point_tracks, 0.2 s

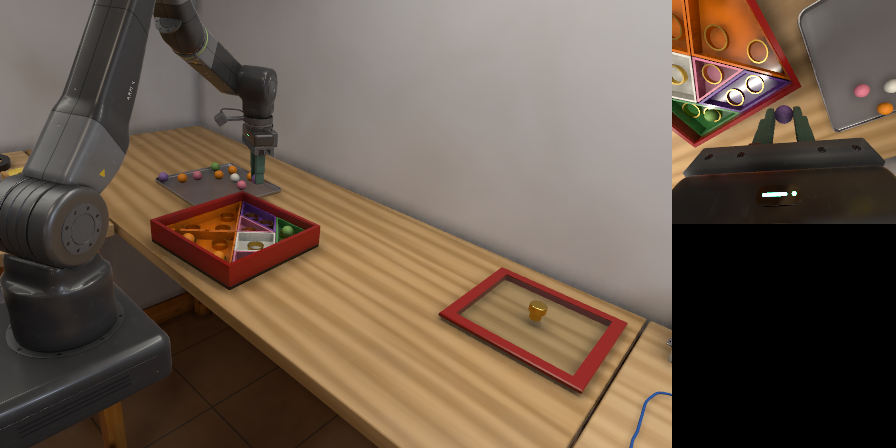R -195 -118 1195, -9 89 44, -42 -43 80, 26. Base. Camera 538, 9 -89 -44
0: (257.0, 127.7, 1.142)
1: (258.9, 178.6, 1.177)
2: (253.6, 172.0, 1.213)
base: (0.000, 0.000, 0.000)

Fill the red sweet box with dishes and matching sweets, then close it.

0: (253.0, 135.2, 1.105)
1: (254.2, 187.5, 1.140)
2: (250.1, 180.7, 1.175)
